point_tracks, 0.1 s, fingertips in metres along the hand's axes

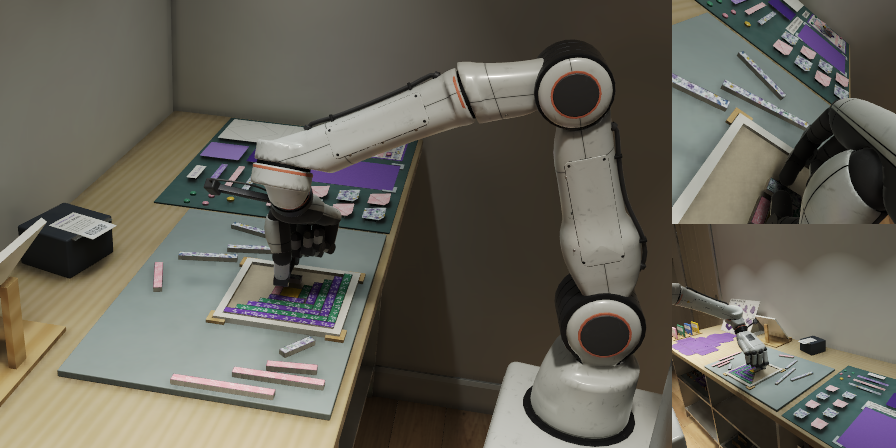R -81 91 1528, -5 90 43, 21 -41 89, 1, tips 24 49 155, 26 79 157, 9 64 89, -14 60 80, -31 59 72. Base. Camera 782, 6 -90 -43
0: (289.2, 212.5, 1.477)
1: (285.3, 279.9, 1.519)
2: (288.5, 274.2, 1.538)
3 thumb: (0.024, 0.049, 0.155)
4 index: (0.026, 0.079, 0.157)
5 middle: (0.009, 0.064, 0.089)
6 ring: (-0.014, 0.060, 0.080)
7 little: (-0.031, 0.059, 0.072)
base: (0.000, 0.000, 0.000)

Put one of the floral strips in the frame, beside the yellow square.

0: (289.7, 213.2, 1.479)
1: (286.3, 280.1, 1.522)
2: (289.4, 274.5, 1.540)
3 thumb: (0.025, 0.056, 0.152)
4 index: (0.027, 0.074, 0.154)
5 middle: (0.009, 0.063, 0.089)
6 ring: (-0.014, 0.061, 0.080)
7 little: (-0.030, 0.059, 0.073)
